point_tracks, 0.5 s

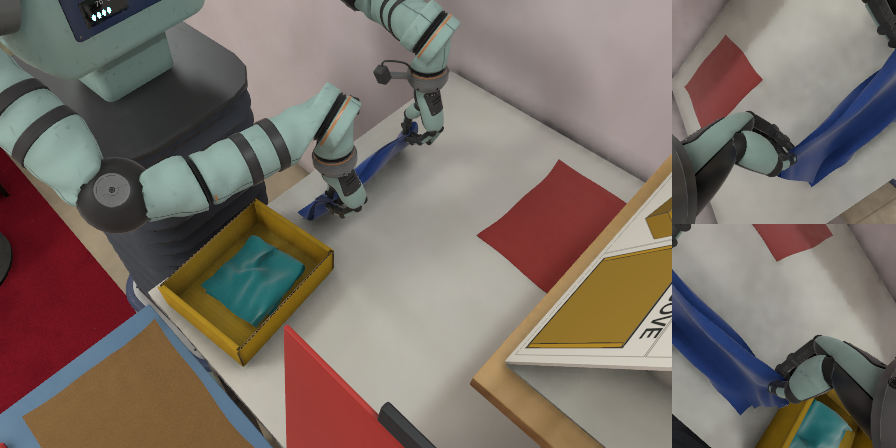R -2 -37 889, -37 23 90, 64 76 7, 0, tips 13 28 104, 19 39 105, 3 38 105. L 129 -163 957, -37 23 90, -64 -77 -7, 0, tips 13 -35 103, 18 -48 104, 3 -49 104. Base. Camera 780, -1 -58 -81
0: (363.6, 179.1, 0.781)
1: (329.8, 196.4, 0.888)
2: (337.5, 205.6, 0.889)
3: (0.013, 0.028, 0.104)
4: (0.019, 0.039, 0.105)
5: (0.003, 0.038, 0.105)
10: (443.7, 103.3, 0.849)
11: (403.3, 127.7, 0.956)
12: (410.3, 136.5, 0.957)
13: (0.013, -0.035, 0.103)
14: (0.018, -0.048, 0.104)
15: (0.003, -0.049, 0.104)
base: (0.000, 0.000, 0.000)

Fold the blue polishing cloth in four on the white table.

0: (366.1, 181.4, 0.779)
1: (332.2, 198.6, 0.887)
2: (339.9, 207.9, 0.888)
3: (0.015, 0.043, 0.100)
4: (0.017, 0.031, 0.100)
5: (0.004, 0.033, 0.103)
10: (446.8, 105.9, 0.847)
11: (406.2, 130.3, 0.955)
12: (413.3, 139.0, 0.956)
13: (0.014, -0.044, 0.100)
14: (0.017, -0.042, 0.102)
15: (0.003, -0.046, 0.103)
